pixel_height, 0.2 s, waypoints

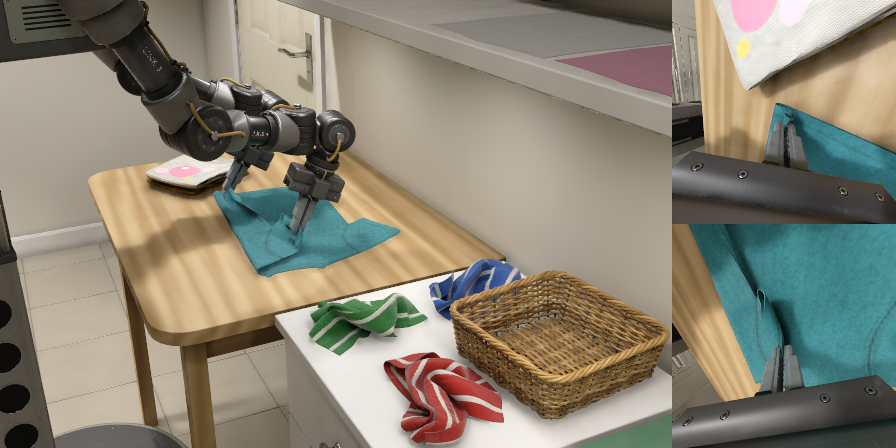R -92 643 1452, -38 92 -13, 87 40 30, 4. L -267 655 1717, -51 84 -18, 80 54 27, 4. Camera 691, -1 40 91, 100 2 0

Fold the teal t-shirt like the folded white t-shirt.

R299231032497500508502 L229187031499501504502
